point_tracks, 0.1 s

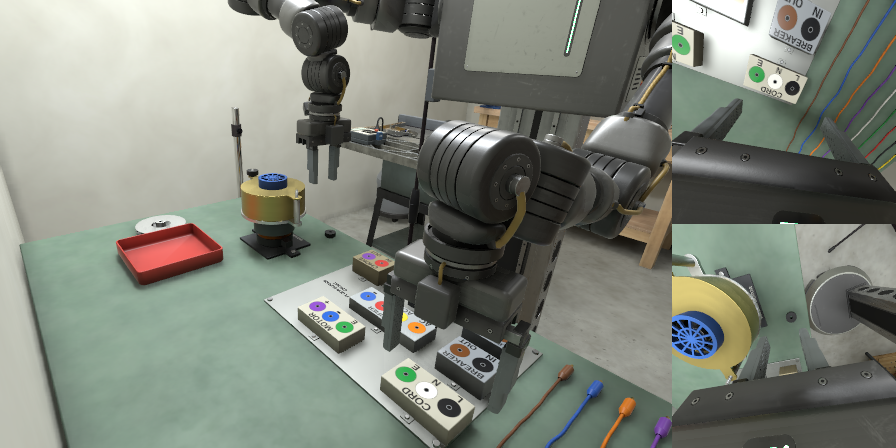R -28 -104 859, -4 92 39, 77 -22 60, 42. L 108 146 410, -3 92 40, 74 29 -60, 110. Base. Camera 1253, 3 -92 -40
0: (323.6, 118.6, 0.812)
1: (310.6, 177.2, 0.841)
2: (333.2, 173.0, 0.878)
10: (457.8, 262.3, 0.361)
11: (502.1, 398.8, 0.370)
12: (387.8, 334.9, 0.449)
base: (0.000, 0.000, 0.000)

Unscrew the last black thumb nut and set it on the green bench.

0: (305.7, 94.4, 0.797)
1: (291.2, 153.4, 0.839)
2: (319.9, 152.8, 0.852)
10: (457.4, 262.1, 0.362)
11: (501.8, 398.4, 0.371)
12: (387.6, 334.7, 0.449)
